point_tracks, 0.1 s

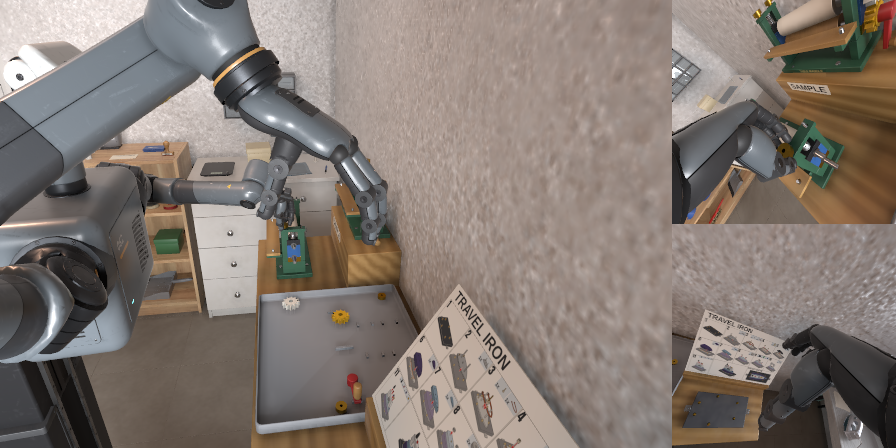R -19 -11 445, -1 90 44, 98 10 -18, 96, tips 17 -13 122, 29 106 123, 6 107 125, -18 107 121. L -163 -1 1315, 0 90 43, -35 41 -85, 23, tips 17 -27 123, 25 -67 124, 6 -66 125, -13 -40 66. Base. Camera 775, 1 -90 -44
0: (316.6, 96.9, 0.392)
1: (266.1, 207.5, 0.456)
2: (371.5, 218.2, 0.435)
3: (0.017, -0.013, 0.122)
4: (0.029, 0.106, 0.123)
5: (0.006, 0.107, 0.125)
6: (-0.018, 0.107, 0.121)
10: (281.2, 187.0, 1.263)
11: (280.3, 225.5, 1.297)
12: (286.4, 220.0, 1.333)
13: (0.017, -0.027, 0.123)
14: (0.025, -0.067, 0.124)
15: (0.006, -0.066, 0.125)
16: (-0.013, -0.040, 0.066)
base: (0.000, 0.000, 0.000)

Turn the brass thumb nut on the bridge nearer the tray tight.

0: (316.2, 96.8, 0.392)
1: (265.7, 207.4, 0.456)
2: (371.1, 218.1, 0.435)
10: (281.4, 186.7, 1.263)
11: (281.2, 224.8, 1.299)
12: (285.4, 219.9, 1.332)
13: (0.016, -0.029, 0.123)
14: (0.025, -0.063, 0.124)
15: (0.006, -0.063, 0.125)
16: (-0.013, -0.040, 0.067)
